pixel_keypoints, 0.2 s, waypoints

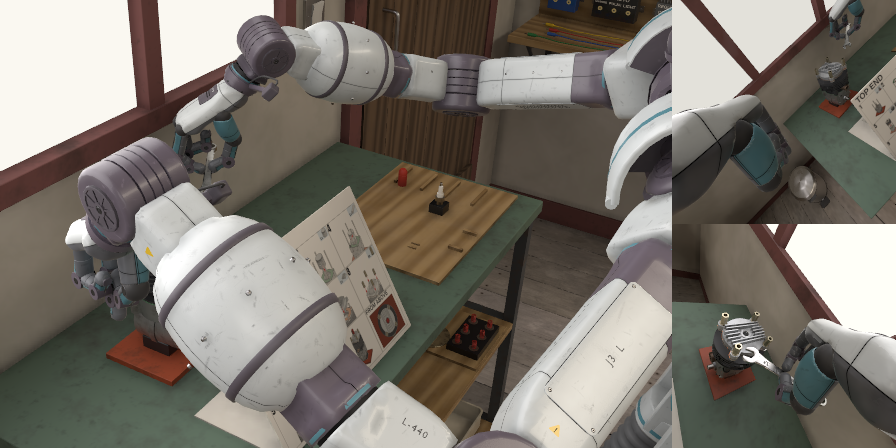R -232 -95 1576, -1 83 55, -99 7 -12, 0, tips 25 45 134, 27 69 136, 9 56 79. L -265 103 1055, -3 86 51, 67 40 -63, 0, tips 29 -55 100, 26 -61 154, 8 -55 93. Base. Camera 1038, 3 -86 -51

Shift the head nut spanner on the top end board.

R395310548406398542396401540t501510495i502490495m500500500 L271499499286632500276620500t501500500i500501500m500500501 B500500500
